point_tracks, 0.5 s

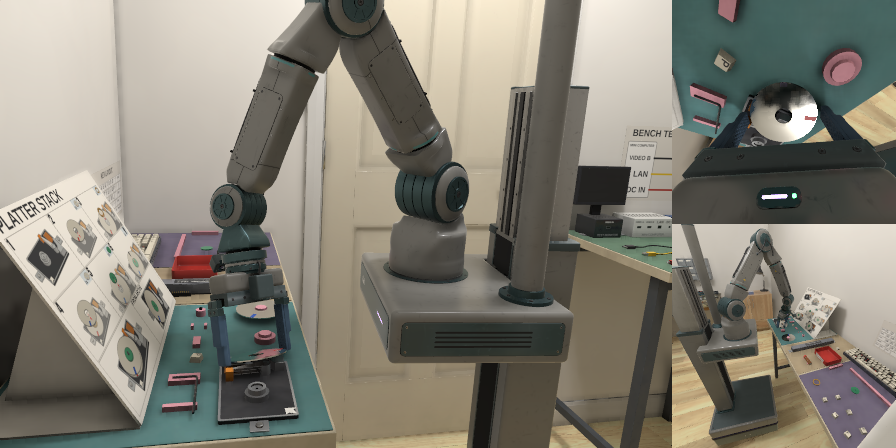R -124 194 795, 14 99 -9, 70 -3 72, 104. Base. Camera 391, 4 -98 -22
0: (245.5, 271.5, 0.806)
1: (220.4, 357.6, 0.751)
2: (285.6, 341.1, 0.840)
base: (0.000, 0.000, 0.000)

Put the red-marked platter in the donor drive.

0: (244.6, 268.5, 0.805)
1: (224.0, 353.7, 0.755)
2: (282.0, 338.8, 0.834)
